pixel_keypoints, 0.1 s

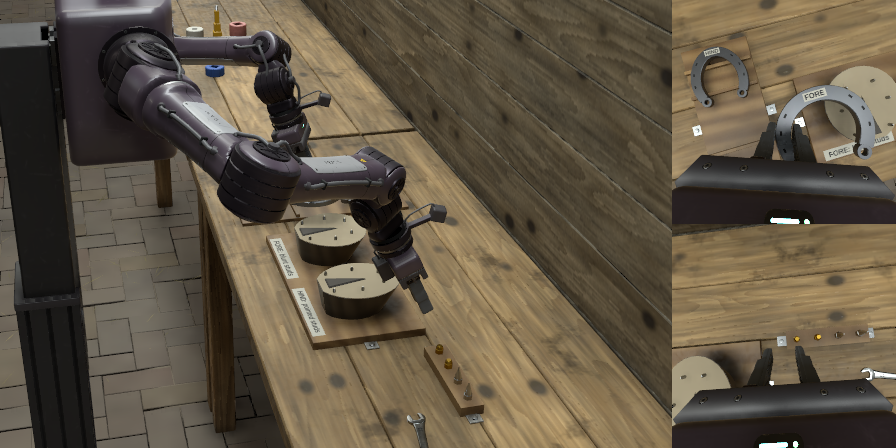R 146 129 1772, 40 77 51, 24 44 -86, 32. L -54 -108 2206, 35 85 40, -10 46 -88, 23. Camera 1029, 2 -89 -45

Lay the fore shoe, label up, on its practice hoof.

R558532500 L464361482485440486485433477
